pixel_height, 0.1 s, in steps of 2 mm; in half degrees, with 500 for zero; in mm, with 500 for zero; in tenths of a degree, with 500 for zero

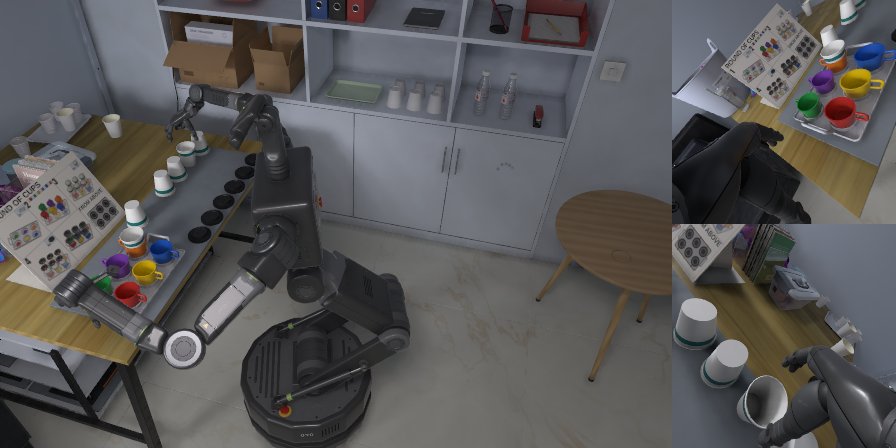R -649 1206 1909, 0 100 0, -100 0 -5, 91, tips 15 -6 125, 24 100 126, 7 100 125, -10 41 66, -22 39 59. L -702 1159 954, 0 100 0, 68 0 -73, 96, tips 15 12 123, 21 -106 124, 4 -106 125, -13 -107 122, -28 -104 102. Base. Camera 2094, -1 66 75, 100 1 0

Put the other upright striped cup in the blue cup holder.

R183139439500500500499i500500500m500500500r500500500l500500500 L087311467
